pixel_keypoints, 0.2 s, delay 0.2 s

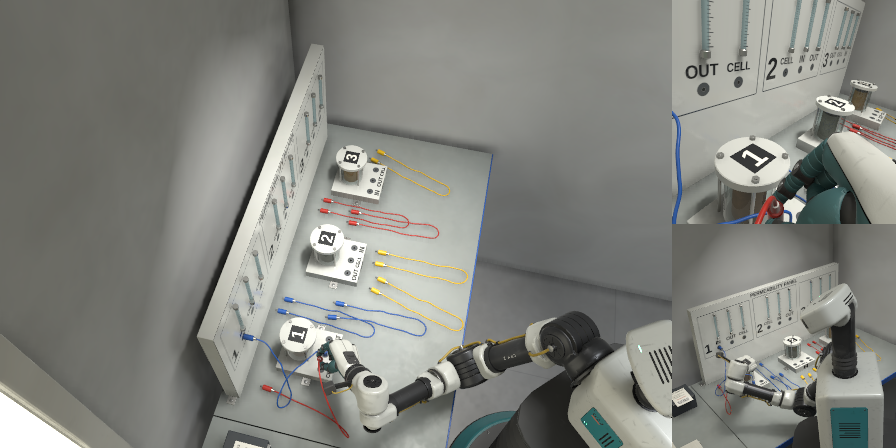R -37 351 1682, -52 29 80, -8 -95 30, 2, tips 14 34 125, 18 58 126, 7 45 62, -10 43 56, -22 42 50. Base. Camera 1762, -1 -53 -85

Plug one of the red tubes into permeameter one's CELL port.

R508693541484709537485702537t506530487i504470484m500500501r500500500l501500500 B500500500
